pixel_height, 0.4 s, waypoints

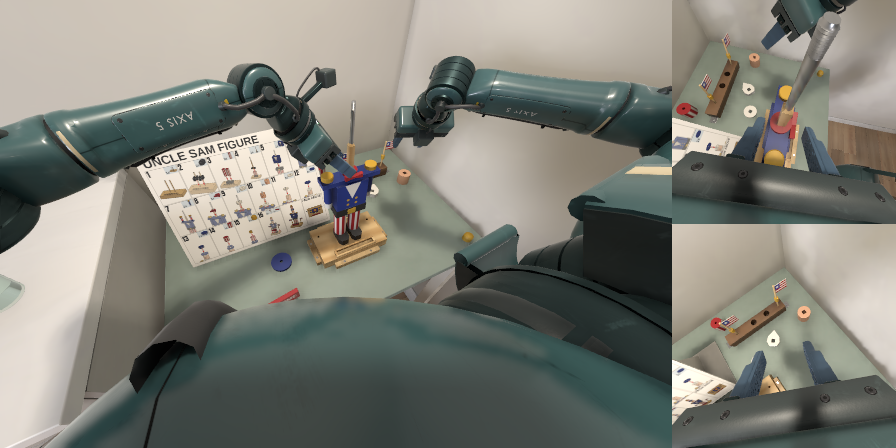R 184 318 518, 1 83 56, 100 -1 0, 52. L 14 286 389, 59 76 27, 41 1 -91, 52. Base. Head -29 52. Camera 574, 0 78 62, 100 0 0

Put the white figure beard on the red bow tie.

R394157188498444500526 L298166308499487502500 B500500500
